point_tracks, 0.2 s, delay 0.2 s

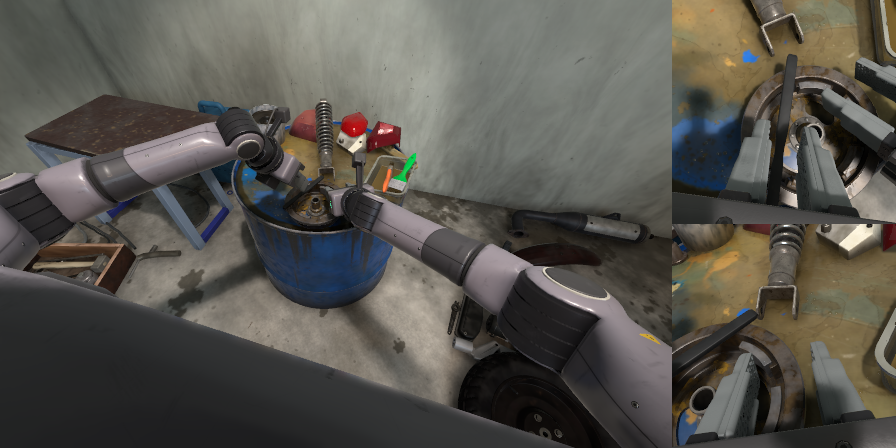R 7 -83 677, -27 -30 92, 95 -22 20, 43. L -90 -98 621, 29 20 93, 83 43 -35, 24. Camera 505, 0 -65 -76
0: (353.4, 200.7, 0.567)
1: (325.7, 192.3, 0.670)
2: (349.7, 187.5, 0.683)
10: (268.9, 158.2, 0.509)
11: (303.7, 184.1, 0.613)
12: (288.7, 177.0, 0.629)

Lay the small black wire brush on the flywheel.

0: (357.0, 200.9, 0.541)
1: (327.6, 192.1, 0.644)
2: (352.5, 187.1, 0.657)
10: (255.7, 154.3, 0.475)
11: (302.1, 185.9, 0.572)
12: (272.5, 171.6, 0.602)
